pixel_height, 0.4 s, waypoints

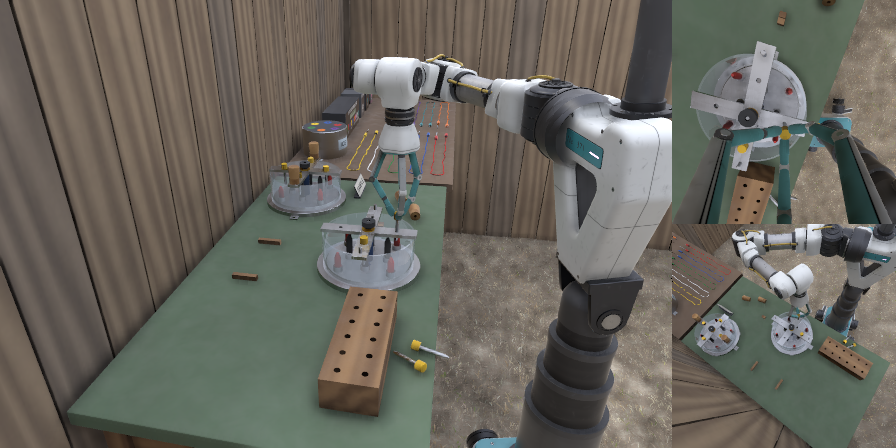R 125 478 991, 1 100 -1, 89 -1 -45, 11, tips 0 -10 198, 12 7 199, -10 6 199. Base. Camera 625, -1 45 89, 100 2 0

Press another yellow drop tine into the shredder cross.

R396223119500500499522t500522491i466482483m532482483 B500500500
